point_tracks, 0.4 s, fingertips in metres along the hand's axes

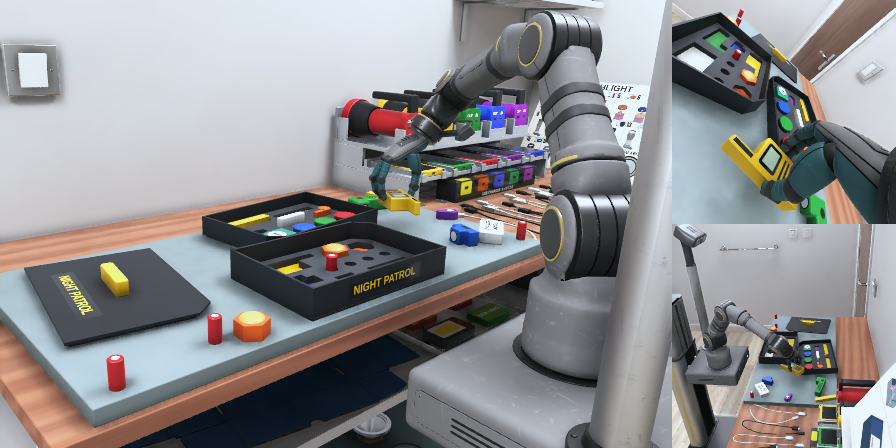R 113 -56 1134, -4 96 29, -97 4 -25, 39, tips 13 14 105, 17 65 105, 3 66 105. Base. Camera 360, 4 -96 -29
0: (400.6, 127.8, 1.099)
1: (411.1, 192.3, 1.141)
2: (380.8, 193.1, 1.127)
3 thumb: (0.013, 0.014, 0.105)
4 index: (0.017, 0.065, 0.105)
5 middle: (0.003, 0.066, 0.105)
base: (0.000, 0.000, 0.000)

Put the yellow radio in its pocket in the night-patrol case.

0: (369.4, 127.6, 1.018)
1: (372.8, 195.3, 1.070)
2: (357.9, 199.8, 1.035)
3 thumb: (0.014, 0.034, 0.100)
4 index: (0.017, 0.052, 0.102)
5 middle: (0.004, 0.059, 0.104)
